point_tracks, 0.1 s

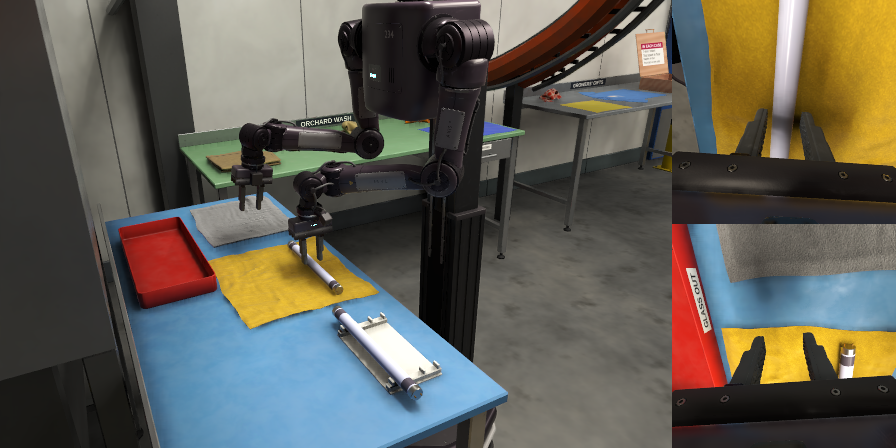R -254 -54 1544, -12 92 37, 88 -8 47, 40. L -66 92 1440, 3 92 39, -89 20 -40, 35. Base. Camera 677, -3 -92 -39
0: (251.6, 165.8, 1.499)
1: (239.6, 205.4, 1.529)
2: (258.9, 204.1, 1.558)
10: (308.9, 216.3, 1.393)
11: (302.0, 258.7, 1.429)
12: (320.1, 254.2, 1.451)
base: (0.000, 0.000, 0.000)

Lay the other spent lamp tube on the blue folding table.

0: (251.7, 165.8, 1.498)
1: (239.6, 205.4, 1.529)
2: (258.9, 204.1, 1.558)
10: (309.5, 207.2, 1.370)
11: (302.7, 250.8, 1.405)
12: (321.0, 246.3, 1.427)
